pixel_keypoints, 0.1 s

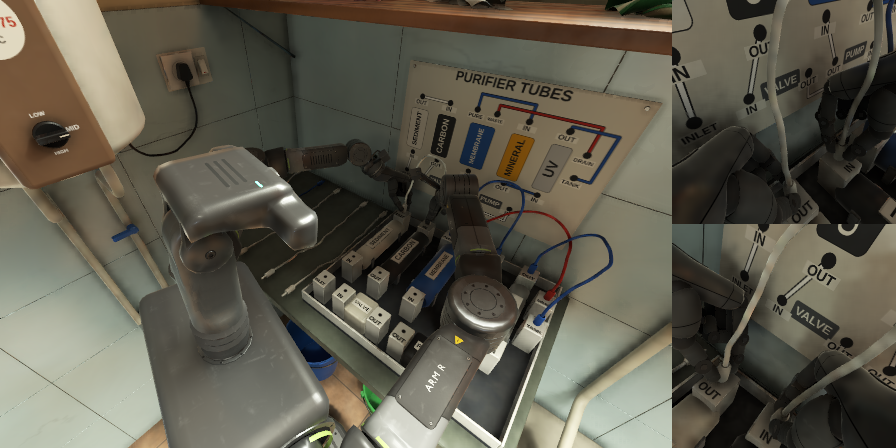R 275 -20 882, -19 64 74, 50 -58 64, 7, tips 14 34 124, 17 56 126, 5 56 125, -10 43 56, -22 42 51. L 211 -56 930, 26 94 22, -88 32 -36, 1, tips 17 -35 124, 16 -58 126, 7 -45 62, -10 -43 56, -22 -42 51. Base. Camera 1569, 0 -76 -65

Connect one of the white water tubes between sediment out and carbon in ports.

R610452513590498514592493507t504528488i502481492m500489495r500500500l501500500 L557422511564478513567477509t502471487i506528486r500500500l500500500 B500500500
